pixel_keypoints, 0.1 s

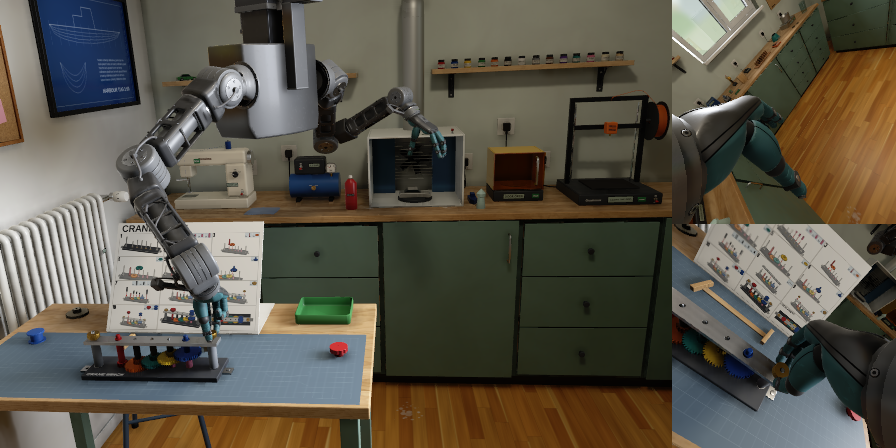R -282 242 1217, 4 96 27, 1 -27 96, 22, tips 14 28 124, 24 64 126, 7 65 125, -10 40 65. L 314 -248 1908, 5 96 28, -81 -13 57, 96, tips 15 12 123, 21 -106 124, 4 -106 125, -13 -107 122. Base. Camera 660, -5 -96 -28

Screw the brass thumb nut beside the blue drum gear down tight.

R369585500370662508378656493t502519493i498489496m499492496r500499498 L587343500 B500500500
